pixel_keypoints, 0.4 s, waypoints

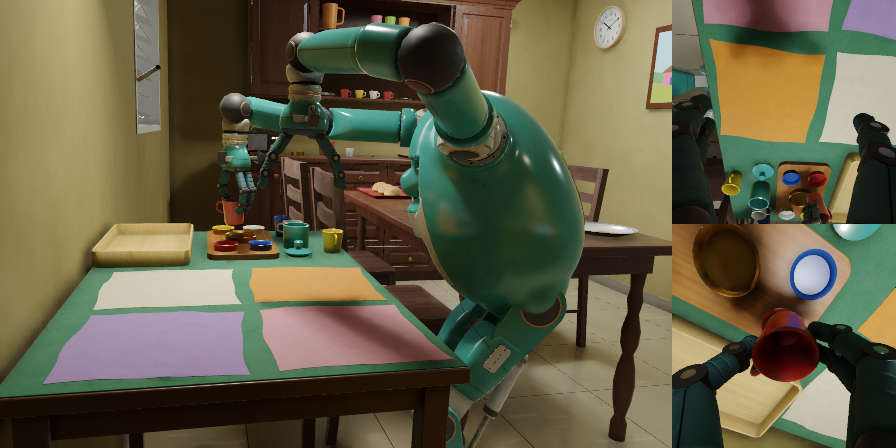R -250 -46 1359, -4 98 18, 72 16 -67, 43, tips 0 -30 145, 12 29 146, -12 31 147. L -64 -81 1045, -4 98 17, -97 0 -24, 126, tips 0 75 145, 12 -74 147, -12 -74 147. Base. Camera 1105, 4 -98 -17

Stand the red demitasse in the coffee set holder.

R395407496388478491400483500t500513497i500491498m500489497 L468339500 B500500500
